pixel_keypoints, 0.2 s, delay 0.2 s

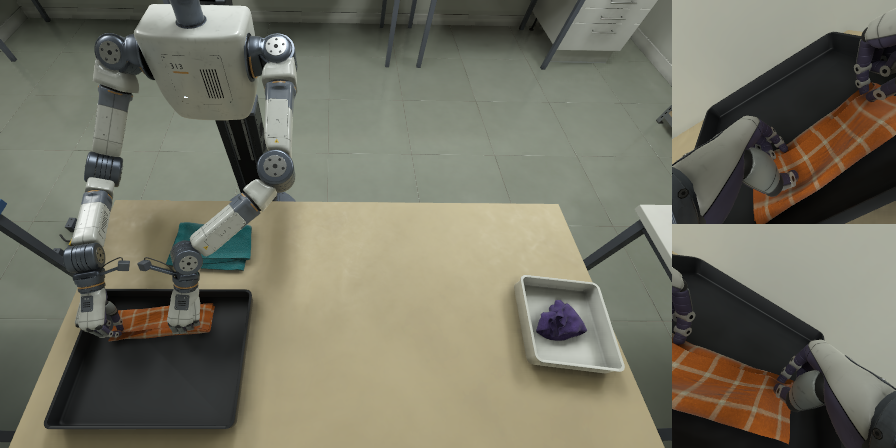R -601 295 940, 16 70 70, 1 71 -71, 0, tips 16 40 123, 17 53 124, 7 45 63, -10 43 56, -22 42 51. L -432 277 967, -19 54 82, 0 -83 55, 18, tips 15 -23 125, 15 -70 126, 6 -43 74, -10 -40 67, -21 -39 59. Base. Camera 992, 2 -54 -84

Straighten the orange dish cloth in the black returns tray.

R257623515285657506282667504t501513495i502487495m500500500r500500500l501499500 L340622502349637499347652504t501500499i500500500m500500500r500500500l500500500
